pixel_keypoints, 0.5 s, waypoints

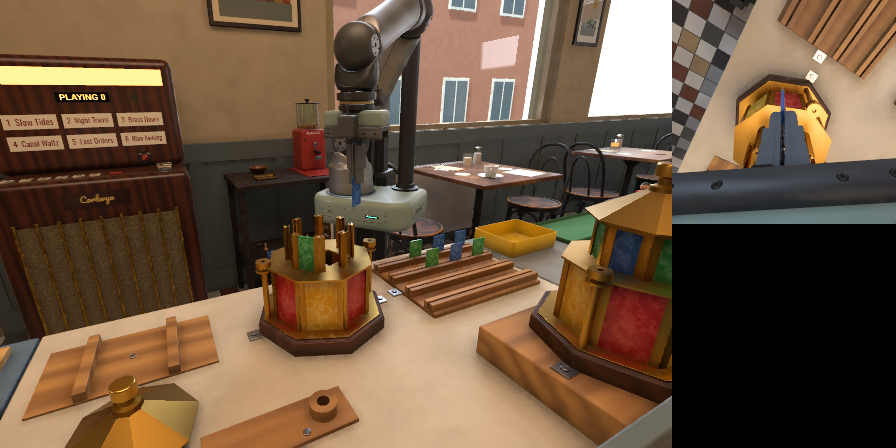R 39 -89 666, 2 95 32, 89 13 -45, 2. Base. Camera 362, -2 -95 -32

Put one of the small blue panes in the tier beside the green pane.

R478306371476419369485419387 B500500500
